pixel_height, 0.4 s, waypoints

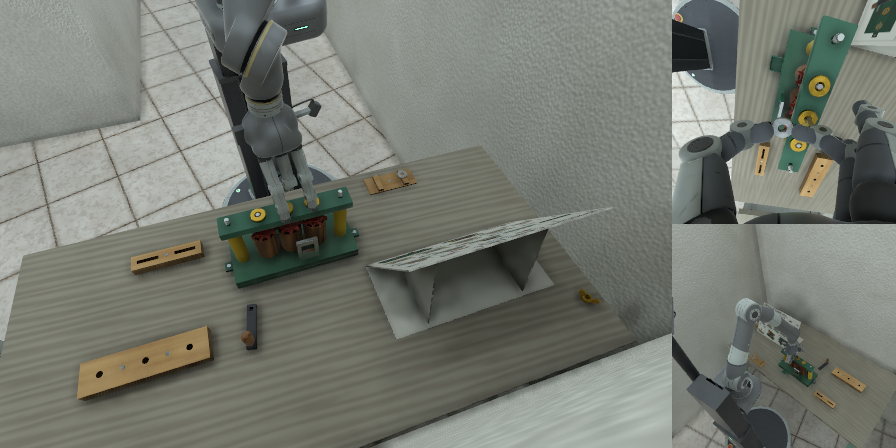R -120 545 492, 0 100 0, 46 1 -89, 21, tips 0 -25 158, 30 98 175, 0 20 160, -30 99 174. Base. Camera 781, 0 83 56, 100 0 0

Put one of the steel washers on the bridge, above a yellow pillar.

R237199231499515501485t500505498i500500500m500493497r500496502 B500500500
